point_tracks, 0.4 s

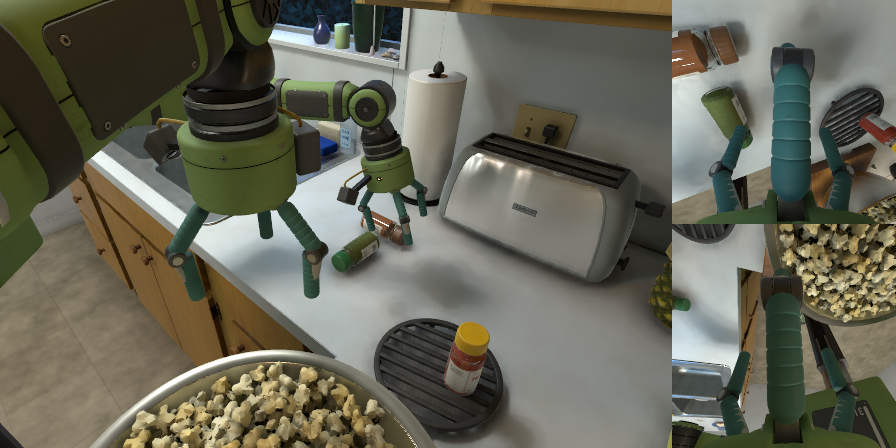R -72 47 365, 1 82 57, 2 57 -82, 102. L 119 10 702, 27 87 41, 87 -3 -50, 102. Camera 503, -1 -82 -57
0: (239.7, 155.9, 0.296)
1: (266.4, 234.1, 0.415)
2: (248.3, 323.3, 0.315)
10: (386.5, 167.2, 0.653)
11: (434.0, 227.8, 0.672)
12: (370.0, 229.4, 0.733)

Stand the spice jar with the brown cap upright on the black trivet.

0: (239.8, 156.0, 0.297)
1: (266.4, 234.1, 0.415)
2: (248.2, 323.3, 0.315)
10: (386.9, 160.1, 0.700)
11: (419.4, 212.8, 0.763)
12: (359.0, 208.5, 0.795)
